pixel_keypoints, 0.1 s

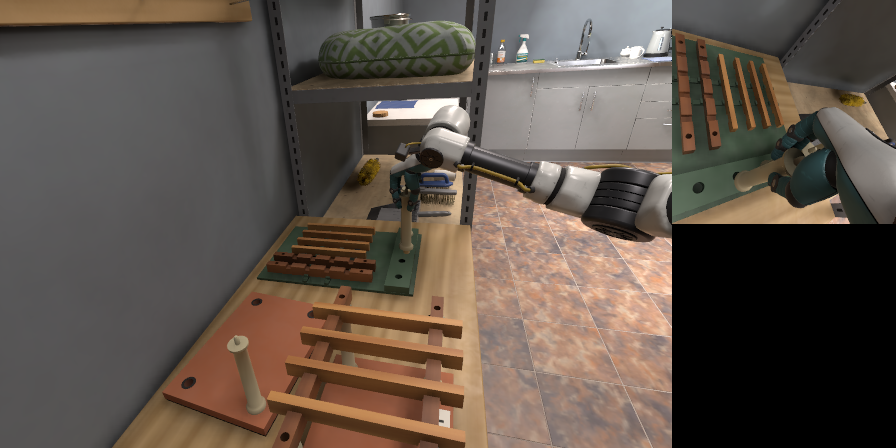R 167 -49 869, 9 87 48, -54 -36 76, 14, tips 15 30 124, 24 57 125, 6 61 125, -10 42 56, -22 42 51. Base. Camera 583, -9 -88 -47

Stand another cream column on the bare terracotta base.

R571394488573469495567465483t501514496i499494497m500492497r500501499l501499501 B500500500
